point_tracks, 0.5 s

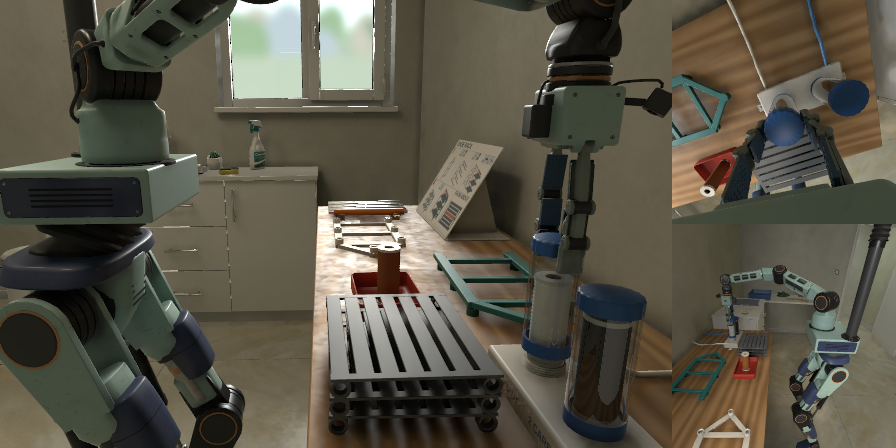R 265 27 552, -1 97 23, -7 23 -97, 57. Base. Camera 354, -1 -97 -23
0: (569.4, 144.0, 0.524)
1: (545.1, 237.4, 0.589)
2: (570.8, 255.6, 0.514)
base: (0.000, 0.000, 0.000)

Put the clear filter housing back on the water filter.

0: (566.7, 160.7, 0.529)
1: (545.2, 253.4, 0.586)
2: (565.3, 269.4, 0.527)
